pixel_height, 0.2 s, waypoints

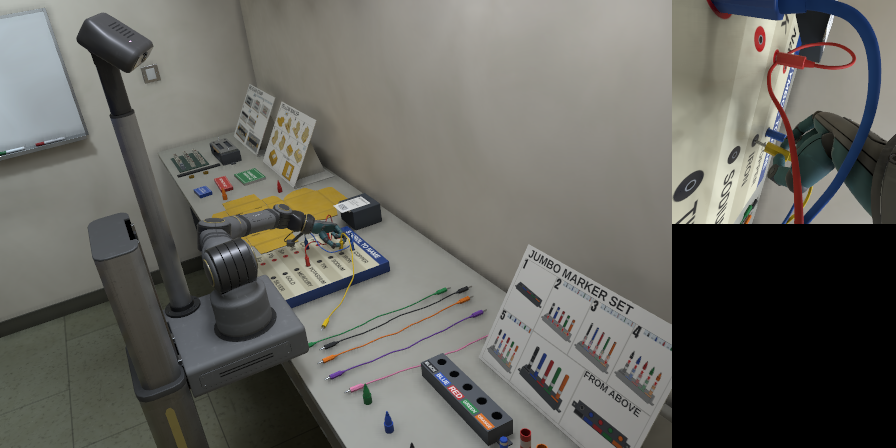R -107 907 1648, 62 59 -52, 65 0 76, 2, tips 15 28 90, 15 48 92, 6 37 53. Base. Camera 981, -6 45 89, 99 14 0

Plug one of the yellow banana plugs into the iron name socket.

R343245070500500500498t500507497i501493496m500500500
